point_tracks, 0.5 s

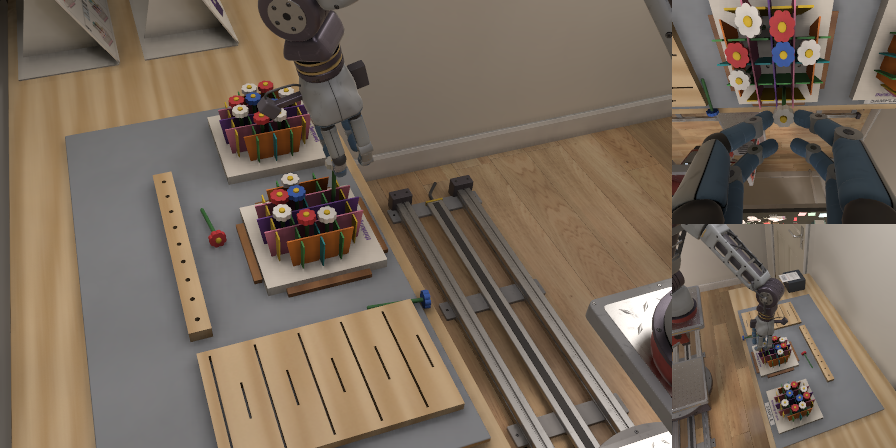R 16 -96 1003, 23 64 73, -31 -66 68, 20, tips 18 -18 146, 18 18 147, -18 15 146, -18 -15 146. Base. Camera 777, 0 -72 -70
0: (326.0, 85.8, 0.916)
1: (351.1, 162.3, 0.990)
2: (341.8, 145.0, 1.017)
3: (0.018, -0.018, 0.146)
4: (0.018, 0.018, 0.147)
5: (-0.018, 0.015, 0.146)
6: (-0.018, -0.015, 0.146)
base: (0.000, 0.000, 0.000)

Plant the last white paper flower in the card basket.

0: (326.2, 107.5, 0.937)
1: (350.4, 180.1, 1.013)
2: (341.9, 164.0, 1.038)
3: (0.019, -0.017, 0.146)
4: (0.018, 0.016, 0.146)
